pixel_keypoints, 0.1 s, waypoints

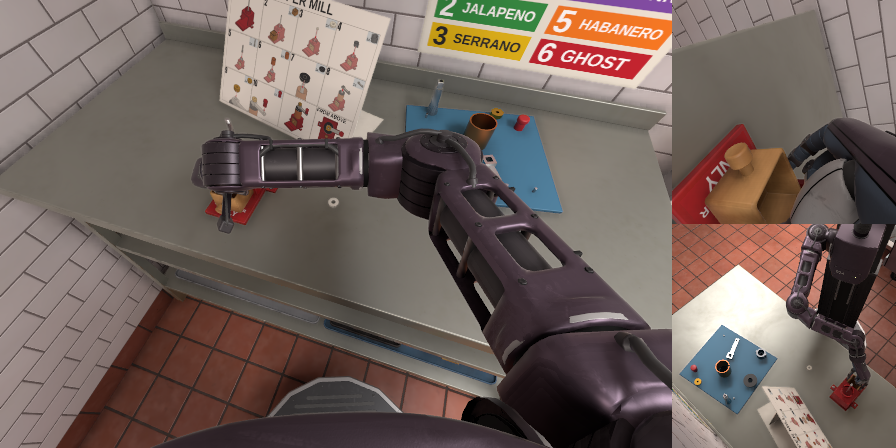R -205 -70 596, 17 10 98, -95 -25 19, 33, tips 13 8 104, 13 71 105, 5 38 53, -9 35 47, -18 35 43. Base. Head -2 57. Camera 513, 0 -54 -84

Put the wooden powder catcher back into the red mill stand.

R357414509403444509386437505t499516498i501485498r500501499l501499501 B500500500 E497499
